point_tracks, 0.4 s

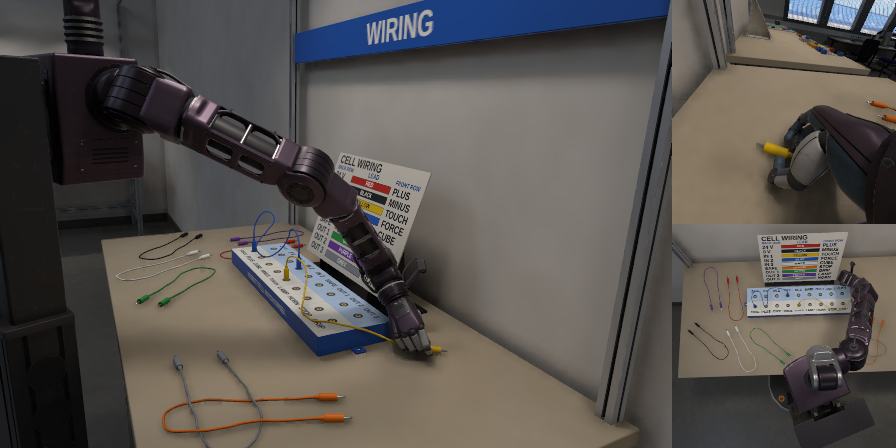R 185 249 961, 49 85 20, -2 24 -97, 12, tips 14 22 91, 14 57 91, 6 36 62, -8 34 56, -18 33 50. Base. Camera 481, 3 -97 -25
0: (400.6, 299.7, 0.937)
1: (427.7, 345.4, 0.977)
2: (430.4, 353.6, 0.945)
3: (0.014, 0.022, 0.091)
4: (0.014, 0.057, 0.091)
5: (0.006, 0.036, 0.062)
6: (-0.008, 0.034, 0.056)
7: (-0.018, 0.033, 0.050)
base: (0.000, 0.000, 0.000)

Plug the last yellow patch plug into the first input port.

0: (401.8, 305.7, 0.940)
1: (428.8, 350.9, 0.980)
2: (431.5, 359.2, 0.948)
3: (0.014, 0.022, 0.090)
4: (0.014, 0.058, 0.091)
7: (-0.018, 0.033, 0.049)
